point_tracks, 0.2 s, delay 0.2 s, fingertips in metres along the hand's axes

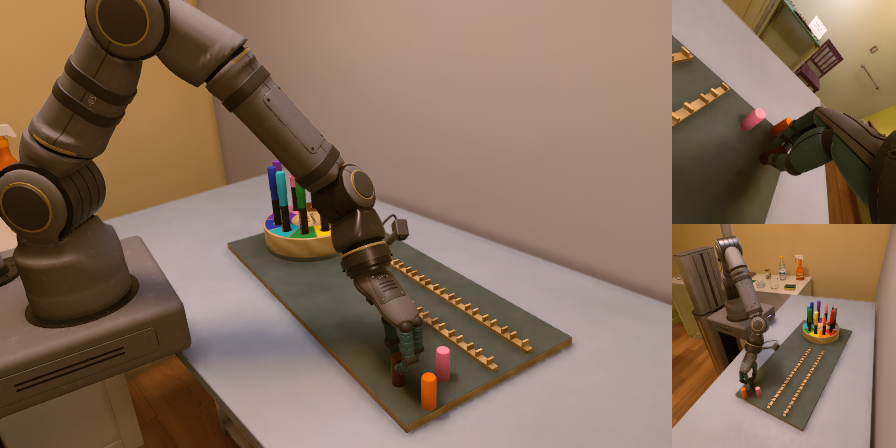R 81 167 656, 7 91 40, 43 33 -84, 10, tips 13 27 104, 18 49 105, 3 51 105. Base. Camera 474, -7 -91 -40
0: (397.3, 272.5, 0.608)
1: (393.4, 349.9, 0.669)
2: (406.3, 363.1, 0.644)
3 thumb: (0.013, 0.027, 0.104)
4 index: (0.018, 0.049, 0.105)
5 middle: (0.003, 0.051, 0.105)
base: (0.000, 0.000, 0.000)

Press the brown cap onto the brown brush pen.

0: (397.2, 272.2, 0.608)
1: (395.3, 351.8, 0.664)
2: (403.8, 360.5, 0.648)
3 thumb: (0.014, 0.039, 0.101)
4 index: (0.018, 0.043, 0.104)
5 middle: (0.003, 0.047, 0.104)
